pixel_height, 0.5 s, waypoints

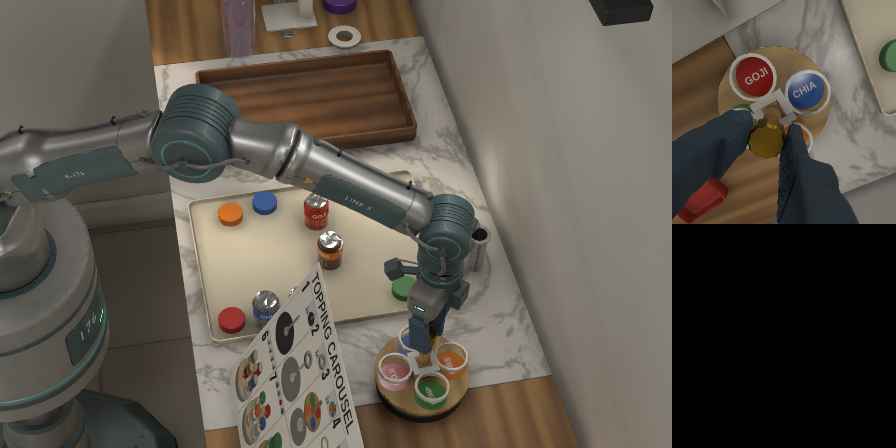R 189 1444 1013, 1 100 0, 53 -1 85, 28. Base. Camera 1589, 2 76 65, 100 -3 0

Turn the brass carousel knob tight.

R435335146499634499472 B500500500
